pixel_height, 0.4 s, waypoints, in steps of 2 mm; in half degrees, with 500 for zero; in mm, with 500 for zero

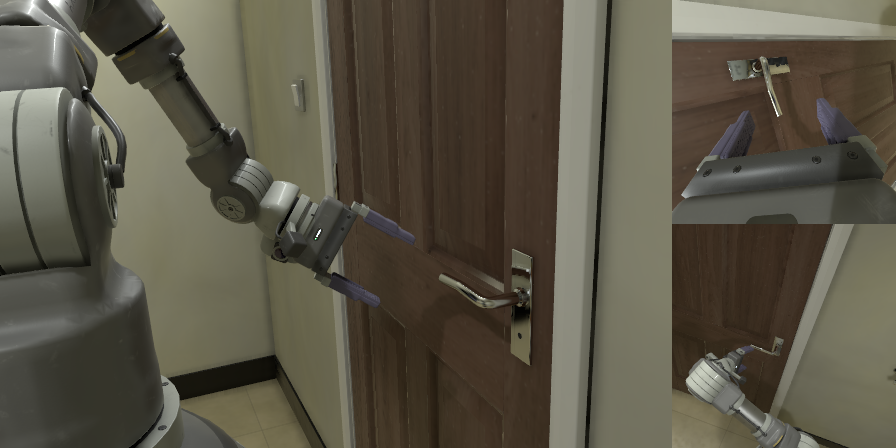R 53 280 774, 85 53 -7, -53 84 -10, 88. Camera 1331, -2 26 96, 100 7 0

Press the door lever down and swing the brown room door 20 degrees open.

R459285508495480476451
